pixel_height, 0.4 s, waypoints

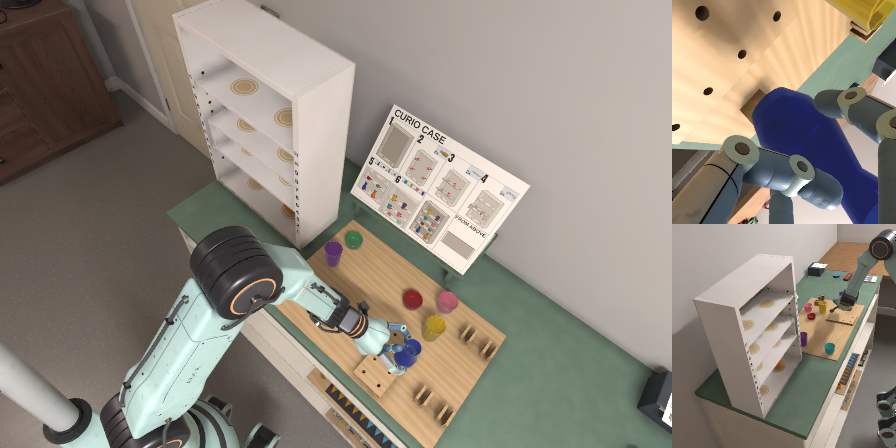R 222 967 290, 73 64 -21, 62 -76 -19, 49, tips 0 28 102, 31 14 146, -31 15 147. Base. Camera 1071, 5 82 57, 100 -7 0

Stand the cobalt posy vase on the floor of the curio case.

R355315116498474500485t500500499i485498496m515498496 B500500500
